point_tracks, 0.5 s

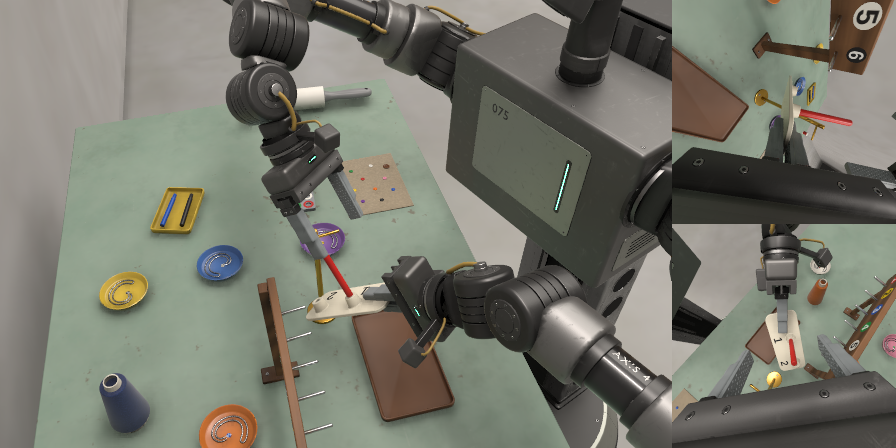R 0 7 864, 46 83 32, -49 54 -68, 90. L 57 107 908, -60 7 80, -49 -82 -29, 4. Base. Camera 1713, -5 -70 -71
0: (293.3, 153.6, 0.826)
1: (354.2, 207.6, 0.902)
2: (314.8, 251.1, 0.827)
10: (433.8, 298.5, 0.812)
11: (370.0, 290.1, 0.904)
12: (378.0, 303.3, 0.911)
base: (0.000, 0.000, 0.000)

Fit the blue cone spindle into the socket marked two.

0: (297.3, 150.2, 0.826)
1: (357.4, 204.9, 0.902)
2: (318.2, 247.8, 0.826)
10: (437.3, 295.3, 0.812)
11: (373.5, 288.3, 0.904)
12: (380.0, 299.3, 0.910)
base: (-0.001, 0.000, 0.000)
